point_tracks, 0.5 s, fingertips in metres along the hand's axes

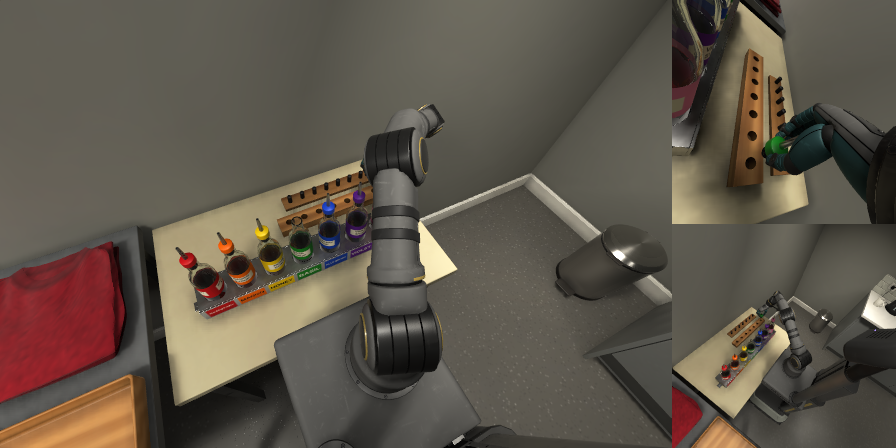R 114 -147 856, 0 56 83, -99 -14 9, 21, tips 12 21 104, 17 55 106, 4 54 105. Base. Camera 733, 0 -56 -83
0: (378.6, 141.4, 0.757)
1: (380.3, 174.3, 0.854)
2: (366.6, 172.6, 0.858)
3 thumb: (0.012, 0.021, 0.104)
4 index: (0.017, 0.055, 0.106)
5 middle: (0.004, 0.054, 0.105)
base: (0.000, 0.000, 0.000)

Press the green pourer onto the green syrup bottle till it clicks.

0: (349.4, 129.6, 0.659)
1: (352.5, 167.8, 0.758)
2: (342.6, 167.0, 0.759)
3 thumb: (0.015, 0.047, 0.095)
4 index: (0.017, 0.037, 0.099)
5 middle: (0.004, 0.047, 0.102)
